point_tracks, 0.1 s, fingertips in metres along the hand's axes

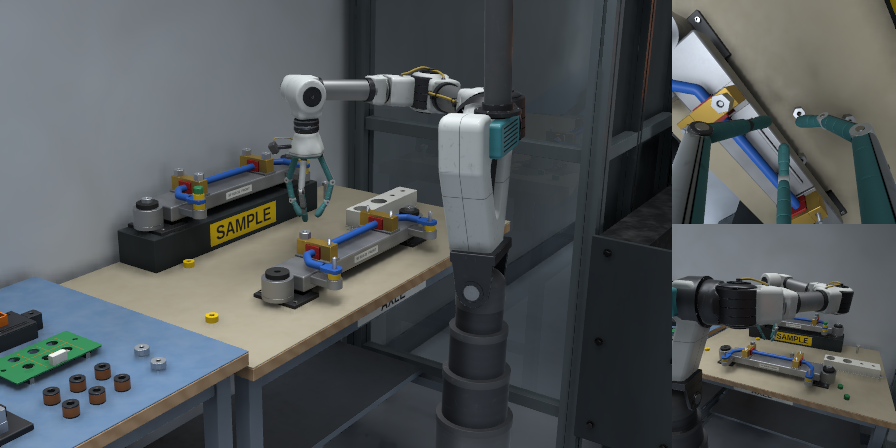R -69 -25 2258, 0 95 32, 18 -31 93, 36, tips 0 -25 200, 20 12 200, -21 12 200. Base. Camera 1648, 0 -95 -32
0: (305.9, 164.5, 2.219)
1: (304.0, 216.1, 2.232)
2: (308.9, 209.2, 2.284)
3 thumb: (0.000, -0.025, 0.200)
4 index: (0.020, 0.012, 0.200)
5 middle: (-0.021, 0.012, 0.200)
base: (0.000, 0.000, 0.000)

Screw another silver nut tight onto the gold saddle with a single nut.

0: (306.5, 182.4, 2.256)
1: (306.0, 233.2, 2.267)
2: (308.1, 225.9, 2.320)
4 index: (0.021, 0.012, 0.200)
